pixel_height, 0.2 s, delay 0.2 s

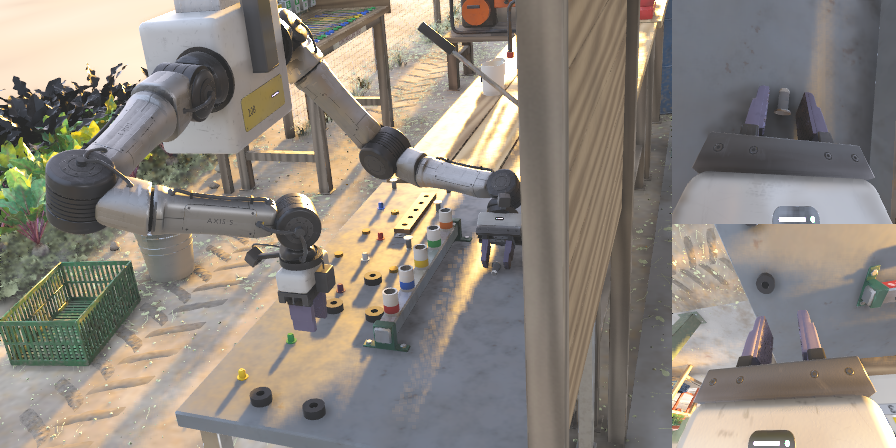R -122 673 1163, 0 100 0, 38 0 92, 33. L 250 813 1562, -28 61 -74, -94 0 35, 36. Camera 837, -5 40 91, 99 12 0

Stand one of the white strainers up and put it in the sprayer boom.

R309316165500500500500 L495260023500500500481
